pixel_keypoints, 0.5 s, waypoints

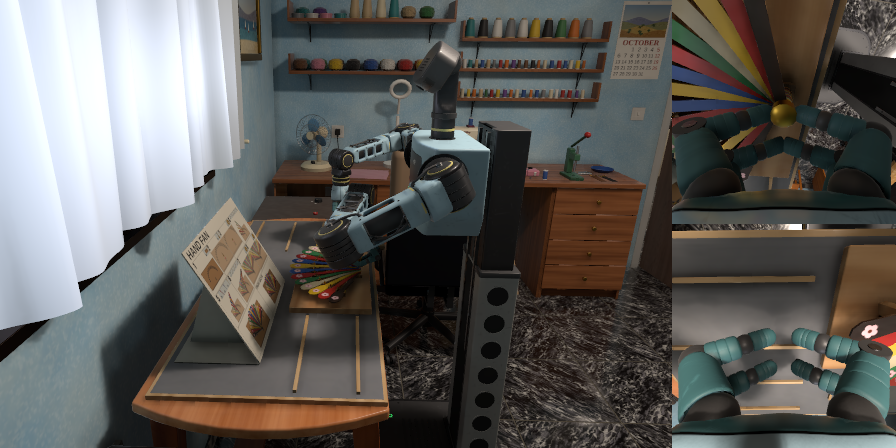R 16 -10 1721, -1 95 32, -3 32 -95, 13, tips 19 -15 109, 19 14 109, -19 15 109, -19 -15 109. L 68 128 1447, -1 95 32, 100 -2 8, 15, tips 19 15 108, 19 -16 108, -19 -5 107, -19 5 107. Base. Camera 662, 1 -95 -32

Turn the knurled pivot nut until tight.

R504445500504493497503496503t500500500i500500500m500500500r500501500 L522506500524562498517563502t500492494i500513491m500511491r500490491 B500500500
